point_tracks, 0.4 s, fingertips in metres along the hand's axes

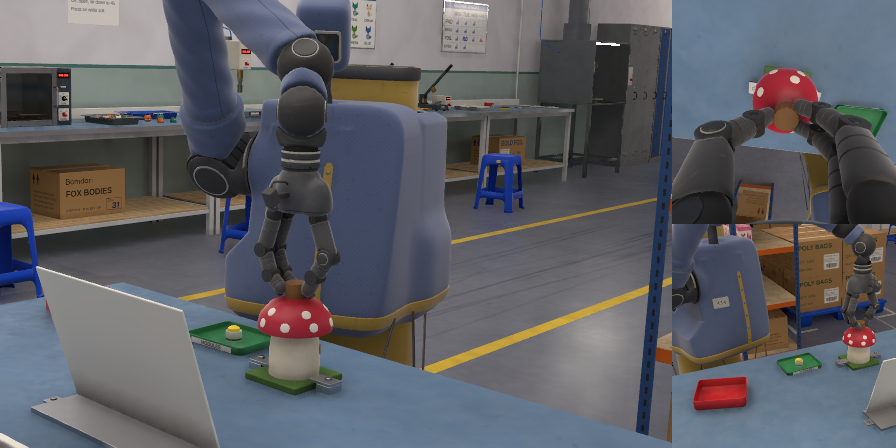R -60 90 1509, -3 98 17, -80 -13 58, 22, tips 0 -23 176, 15 21 177, -15 22 177. Camera 1309, 3 -98 -17
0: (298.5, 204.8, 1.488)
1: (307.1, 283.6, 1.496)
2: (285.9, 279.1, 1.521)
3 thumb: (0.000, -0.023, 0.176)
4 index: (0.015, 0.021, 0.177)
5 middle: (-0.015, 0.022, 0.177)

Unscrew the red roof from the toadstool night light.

0: (299.7, 205.1, 1.491)
1: (306.0, 281.3, 1.514)
2: (288.9, 281.5, 1.509)
3 thumb: (0.000, -0.002, 0.167)
4 index: (0.015, 0.007, 0.172)
5 middle: (-0.015, 0.007, 0.172)
